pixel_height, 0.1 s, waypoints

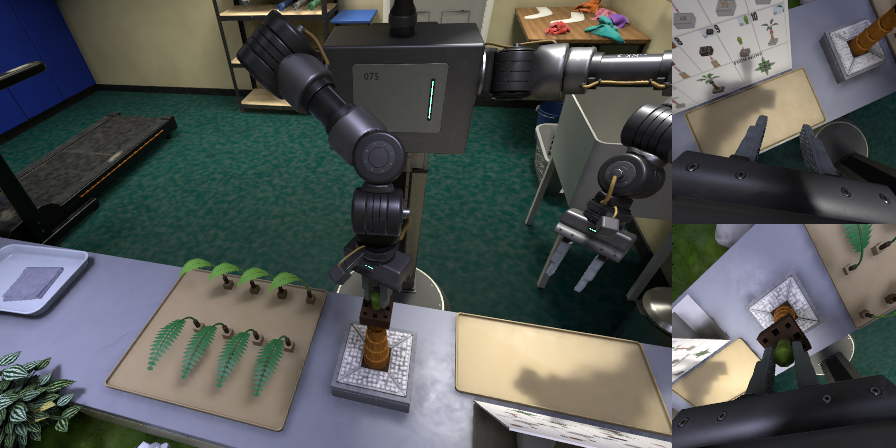R 40 564 423, 0 100 -1, -81 1 59, 23. L 406 572 457, -32 91 -27, -65 0 76, 43. Base. Camera 845, -4 66 75, 100 7 0

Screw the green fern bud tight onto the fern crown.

R375295280500547500477 L565276273 B500500500
